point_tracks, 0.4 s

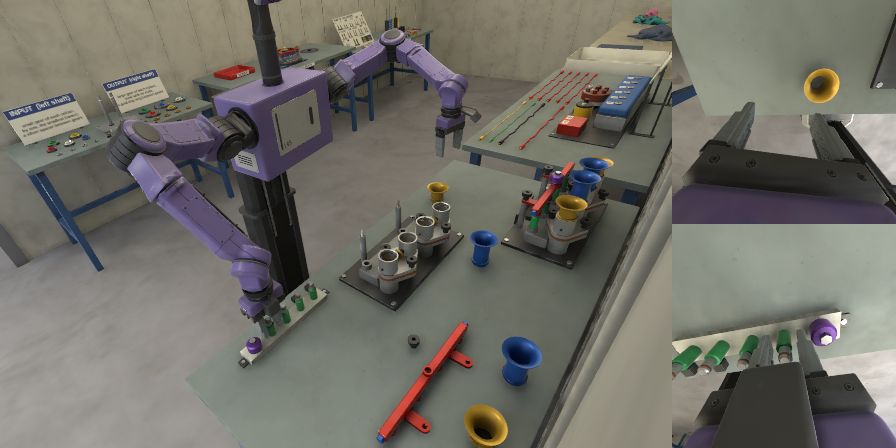R -162 253 936, 10 80 59, -67 49 -56, 36. L 397 -266 1338, 10 80 59, -80 42 -44, 78. Base. Camera 781, -10 -80 -59
0: (258.9, 291.6, 0.865)
1: (277.8, 318.1, 0.951)
2: (260.5, 332.7, 0.920)
10: (450.1, 114.8, 1.267)
11: (437.9, 152.5, 1.317)
12: (456.5, 143.3, 1.359)
base: (0.000, 0.000, 0.000)

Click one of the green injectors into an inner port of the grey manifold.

0: (259.0, 292.5, 0.868)
1: (278.0, 319.1, 0.954)
2: (260.8, 333.6, 0.922)
10: (449.9, 114.7, 1.267)
11: (437.8, 152.3, 1.317)
12: (456.3, 143.1, 1.360)
